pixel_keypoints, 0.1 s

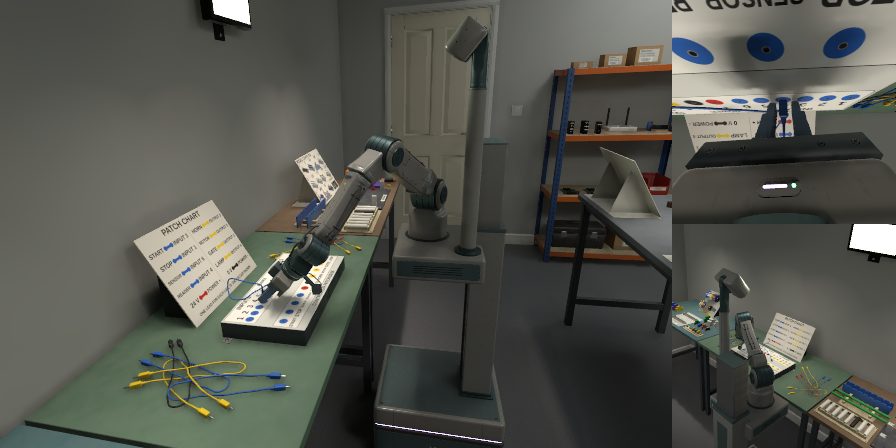R -208 210 1177, -66 63 41, -21 37 -91, 21. Base. Camera 639, -5 -95 -32

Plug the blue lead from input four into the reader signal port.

R455567496433598496428609496 B500500500
